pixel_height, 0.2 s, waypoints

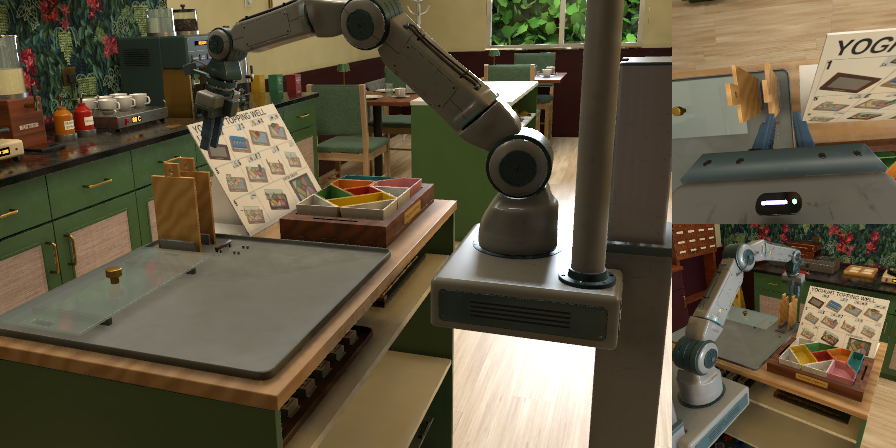R -295 259 1575, -28 95 11, 38 1 93, 25. Base. Camera 493, -1 28 96, 100 4 0

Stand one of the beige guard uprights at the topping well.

R189142237501500503500 B500500500
